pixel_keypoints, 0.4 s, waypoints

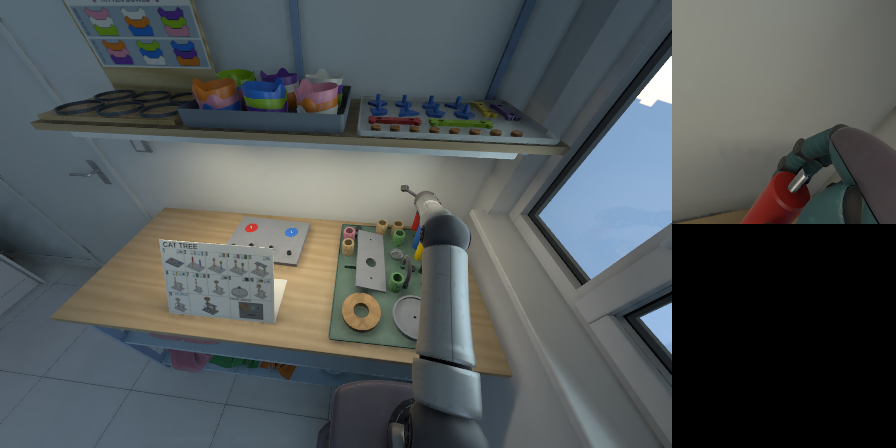R 397 -66 1044, 1 47 88, 69 -64 33, 29, tips 15 25 124, 23 70 125, 6 69 125, -10 42 56, -22 42 50. Base. Camera 861, 0 -72 -69

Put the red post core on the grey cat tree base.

R583443454570472454571463457t504531489i498483495m500485495r500500500l501499501 B500500500
